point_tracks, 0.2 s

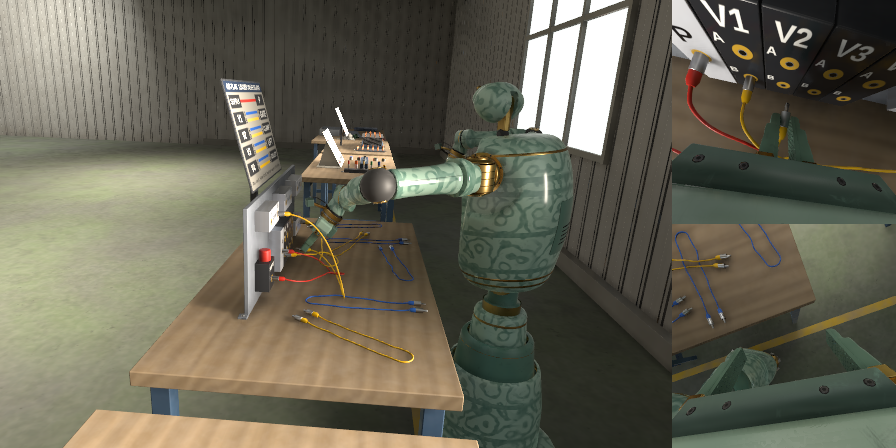R 436 -168 2020, -43 84 33, 20 -26 94, 110. L -99 74 1562, -62 75 25, 8 -26 96, 13. Base. Camera 1429, 4 -96 -27
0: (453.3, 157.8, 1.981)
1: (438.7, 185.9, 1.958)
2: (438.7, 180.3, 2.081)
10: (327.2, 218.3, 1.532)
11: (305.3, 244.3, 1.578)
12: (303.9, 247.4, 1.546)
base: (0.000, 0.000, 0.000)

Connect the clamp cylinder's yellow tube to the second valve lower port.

0: (453.4, 157.8, 1.981)
1: (438.8, 185.9, 1.958)
2: (438.8, 180.3, 2.081)
10: (327.2, 218.4, 1.532)
11: (305.0, 245.1, 1.572)
12: (304.1, 247.0, 1.552)
